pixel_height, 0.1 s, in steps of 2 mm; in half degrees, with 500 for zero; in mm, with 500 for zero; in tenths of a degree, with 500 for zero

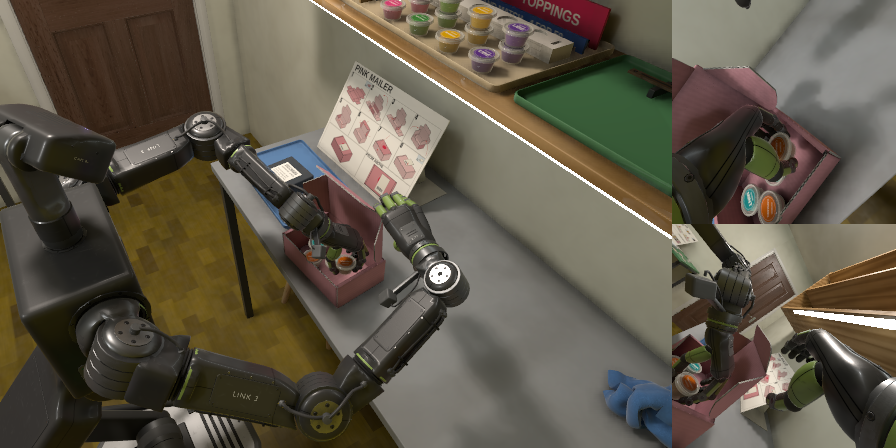R 112 723 774, -9 61 78, -46 -72 51, 68, tips 15 5 124, 21 88 125, 4 88 125, -13 89 122, -27 90 109. L 25 904 818, -1 100 2, -96 0 -27, 32, tips 15 -22 124, 21 -67 125, 4 -71 125, -12 -67 122, -27 -65 109. Base. Camera 1775, 0 68 73, 100 0 0

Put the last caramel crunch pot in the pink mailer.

R389224526500500500499t500500500i500500500m500500500r500500500l499501500 L345274424501502501485t500494499i500502499m500504499r500501499l500500500 B500500500
